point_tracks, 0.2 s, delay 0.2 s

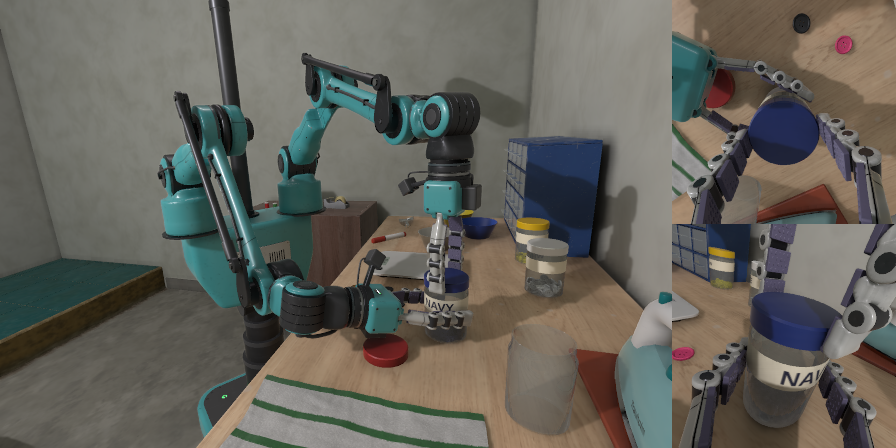R 194 144 603, 96 7 29, 27 22 -94, 68. L 186 85 586, 6 97 25, 59 -23 77, 73. Camera 349, -6 -97 -25
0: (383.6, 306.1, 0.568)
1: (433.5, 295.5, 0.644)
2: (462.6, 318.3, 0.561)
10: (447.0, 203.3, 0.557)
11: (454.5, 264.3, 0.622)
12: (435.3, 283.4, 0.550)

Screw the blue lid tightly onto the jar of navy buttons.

0: (383.8, 305.7, 0.568)
1: (434.9, 296.3, 0.639)
2: (460.9, 316.7, 0.566)
10: (447.3, 210.3, 0.558)
11: (457.3, 272.1, 0.616)
12: (432.9, 288.1, 0.560)
